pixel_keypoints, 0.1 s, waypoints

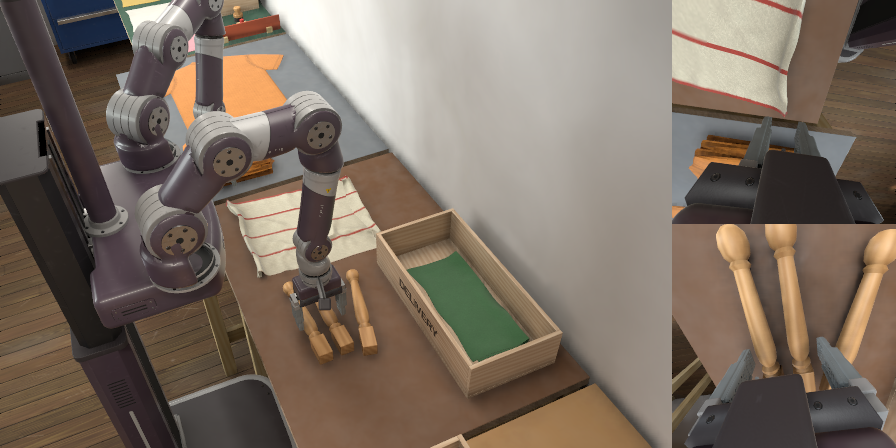R -35 203 1409, 6 75 66, 91 -31 26, 90. L -302 -114 1714, 5 75 66, -93 28 -24, 35. Base. Camera 1923, -6 -75 -66

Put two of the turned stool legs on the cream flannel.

R480584505461651505506625504 L381383500379441500399433500 B500500500
